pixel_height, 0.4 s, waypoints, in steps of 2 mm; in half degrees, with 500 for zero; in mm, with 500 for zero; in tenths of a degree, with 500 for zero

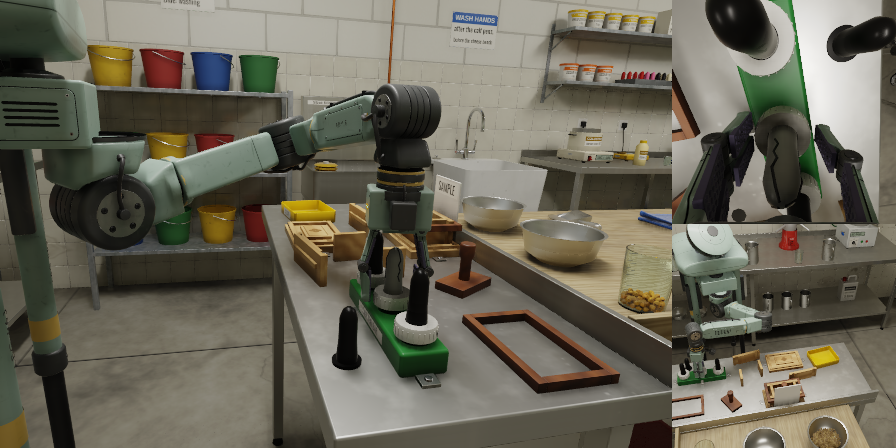R 90 250 582, 0 100 -1, -100 0 -2, 62. Base. Camera 1193, 1 26 97, 100 -4 0

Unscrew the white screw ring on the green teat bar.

R391288472500605500500 B500500500
